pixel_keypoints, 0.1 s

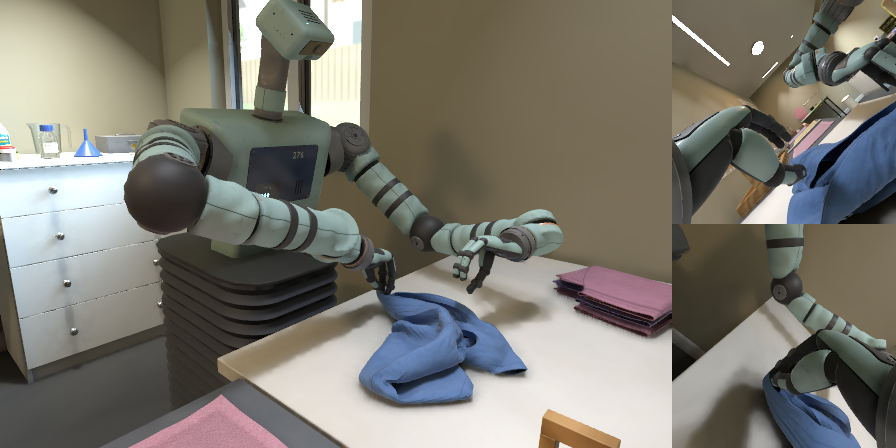R 92 128 852, 22 88 43, 71 -45 54, 0, tips 14 35 105, 18 42 105, 3 40 107. L 220 95 736, -57 78 -25, 56 59 58, 34, tips 13 -16 104, 18 -63 105, 4 -63 105. Base. Camera 366, 1 -97 -23

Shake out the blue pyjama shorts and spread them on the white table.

R534517500t503529484i498481489m502487492 L654504505626600507613574503t500500500i500500500m500500500 B500500500
